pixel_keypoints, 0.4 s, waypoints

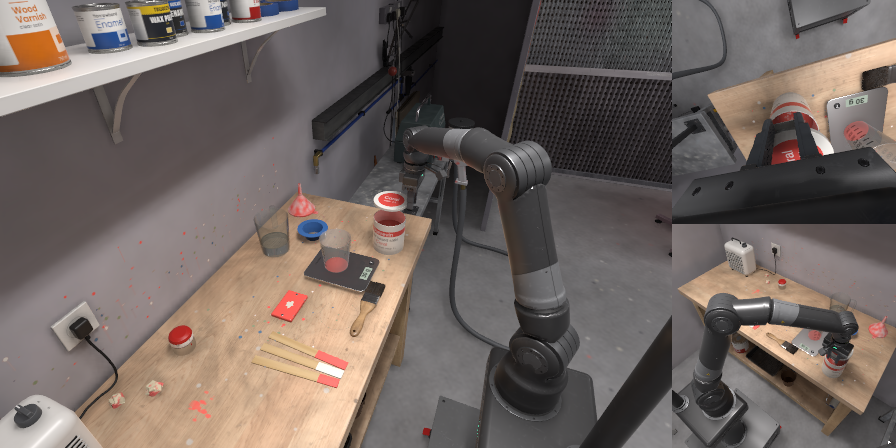R 251 -70 1260, 3 81 58, -41 54 -73, 29. Camera 876, -3 -82 -58

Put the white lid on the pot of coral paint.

R576425508574470499572474516
